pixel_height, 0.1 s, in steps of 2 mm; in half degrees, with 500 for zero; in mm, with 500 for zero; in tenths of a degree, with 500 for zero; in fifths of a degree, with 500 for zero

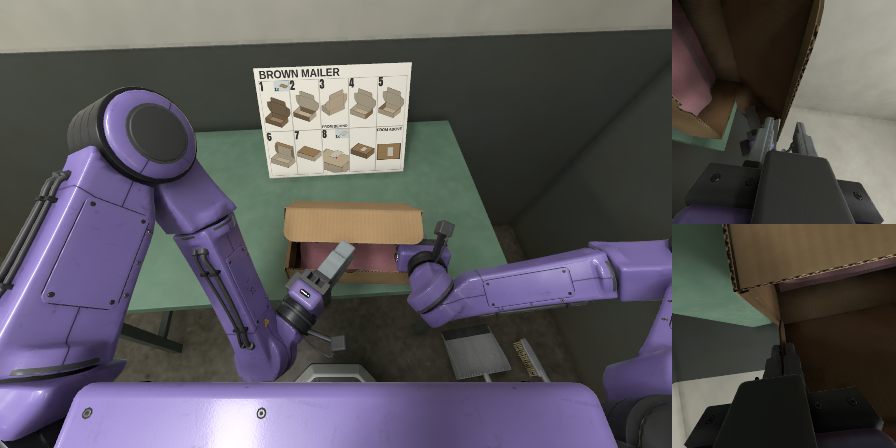R 171 558 330, 3 45 90, -100 -1 4, 6. L 17 477 230, 60 -4 80, 0 -100 -5, 30. Base. Head 0 58. Camera 1514, 0 85 52, 100 0 0

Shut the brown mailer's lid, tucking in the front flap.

R411228477498500501498 L356236521500500500500 B500500500
